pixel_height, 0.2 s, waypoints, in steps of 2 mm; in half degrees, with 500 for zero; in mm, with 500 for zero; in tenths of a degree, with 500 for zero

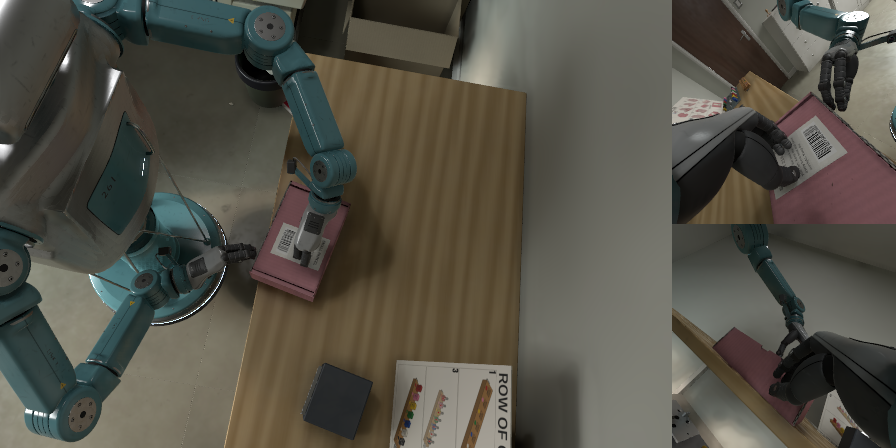R -112 1084 270, 80 53 28, 50 -85 17, 8, tips 15 35 125, 22 58 126, 4 58 125. L 18 1034 282, 0 100 -1, 29 1 96, 27, tips 13 -26 124, 21 -69 125, 4 -69 125. Base. Camera 1919, 8 95 30, 100 -8 0

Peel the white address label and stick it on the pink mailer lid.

R248253417500501500499t500500500i500500500m500502501 L296241441500501500504t502503501i500499500m500499500 B500500500
